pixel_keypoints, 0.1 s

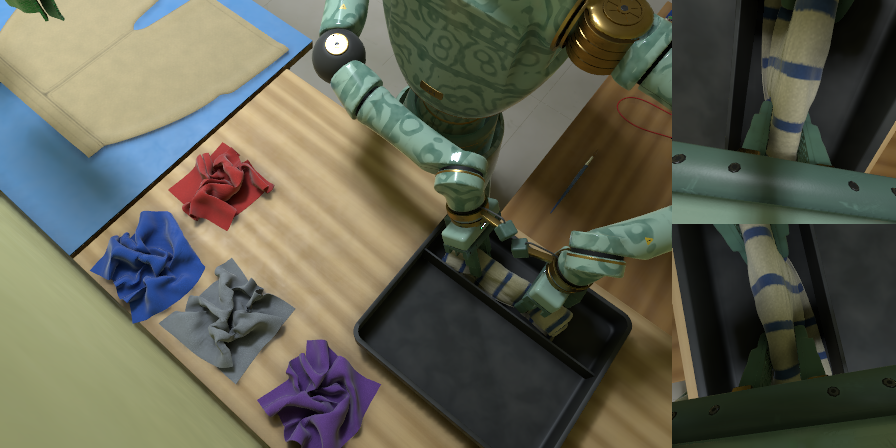R 267 74 965, 32 73 61, -65 63 -42, 24. L 345 136 943, -17 45 88, 64 -63 44, 25. Base. Camera 933, 1 -41 -91

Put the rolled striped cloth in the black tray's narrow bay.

R632487500648549498638567503 L725576501694600499684623502 B500500500
